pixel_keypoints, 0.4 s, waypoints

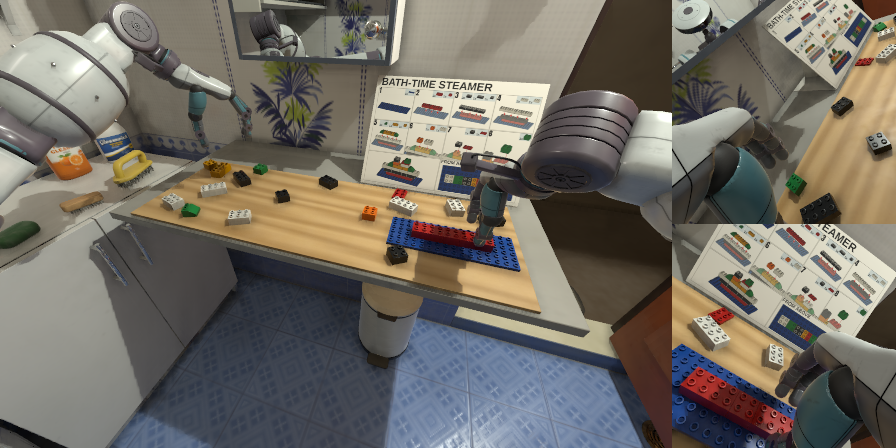R 286 5 523, 1 76 65, 34 -62 71, 44, tips 21 25 153, 33 90 155, 9 89 154. L -290 -235 690, 3 77 64, -81 40 -43, 89, tips 21 -3 153, 34 -113 155, 10 -113 155. Base. Head 11 38. Camera 388, 0 -79 -61

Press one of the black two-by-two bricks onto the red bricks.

R620416451592515459614488451t500493500i500508500m500508500 L374291501370373504408359499t500499500i500500500m500500500 B500500500
